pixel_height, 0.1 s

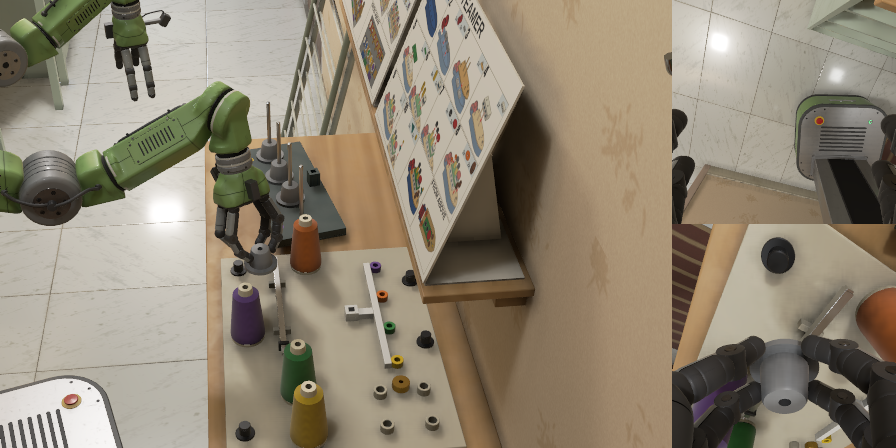R -128 1045 1277, 19 95 -24, 80 0 61, 24, tips 18 -20 147, 18 20 147, -18 23 147, -18 -23 147. L -423 1017 1823, 0 100 0, 38 0 -92, 126, tips 18 74 147, 18 -74 147, -18 -74 147, -18 74 147. Base. Camera 1144, 1 61 79, 100 -1 0

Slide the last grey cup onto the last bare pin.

R259228120500481500501t500500500i500500500m500489497r500511497 L134076127 B500500500
